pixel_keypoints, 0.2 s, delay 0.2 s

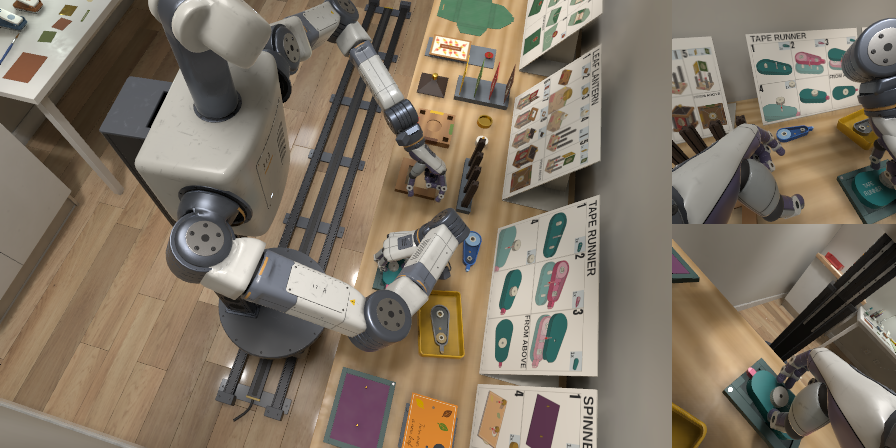R 157 111 1167, 1 46 89, -100 -1 1, 36, tips 15 21 125, 24 72 125, 6 72 125, -10 40 66, -22 39 60. L 243 -79 1190, -11 87 49, -97 -21 14, 39, tips 15 -10 124, 15 -84 125, 6 -44 74, -10 -40 66, -21 -39 59. Base. Camera 1942, 0 -45 -89

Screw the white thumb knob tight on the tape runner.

R562533502564560502549559503t500506500i500494500m500493500r500500500l500500500 L597394500578452500596458501t500500500i500499500m500500500l500500500 B500500500
